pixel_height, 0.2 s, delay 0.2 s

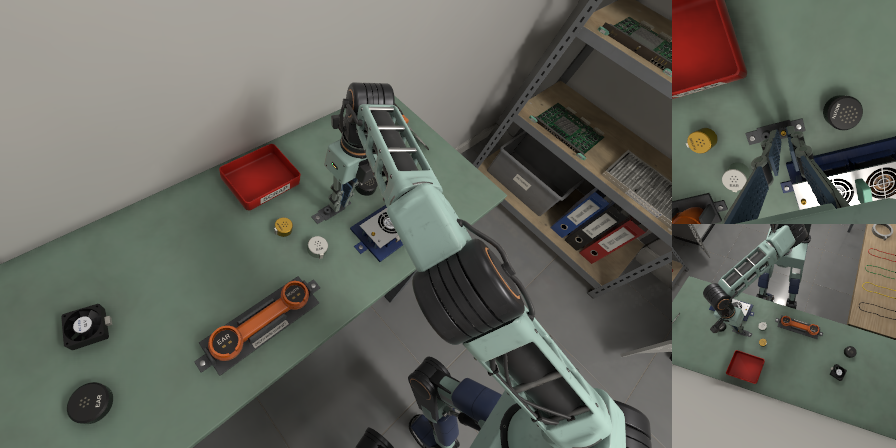R 117 688 491, -1 100 0, 77 1 64, 14. Base. Camera 722, 13 84 52, 99 -15 0

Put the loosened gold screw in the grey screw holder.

R339199036500500500509 B500500500
